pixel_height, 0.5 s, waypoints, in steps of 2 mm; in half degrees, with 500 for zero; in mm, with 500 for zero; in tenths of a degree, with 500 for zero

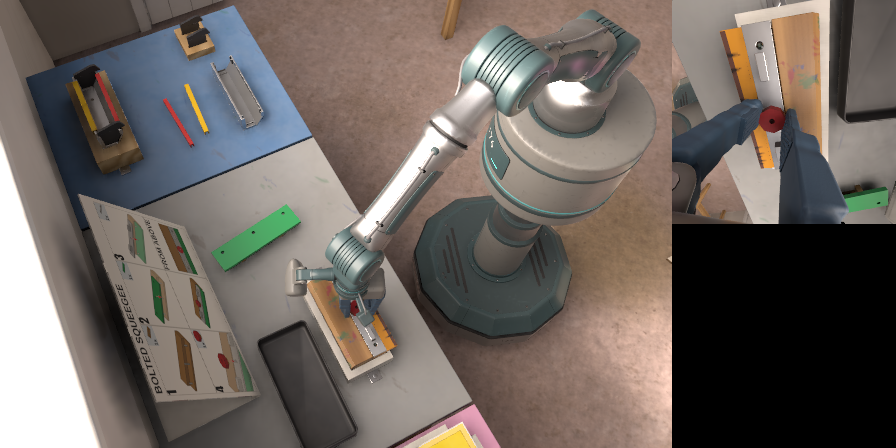R 40 1200 445, -1 100 0, -100 -1 -4, 28. Base. Camera 2111, 1 88 47, 100 -1 0

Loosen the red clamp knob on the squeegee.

R354313455500369500472 B500500500
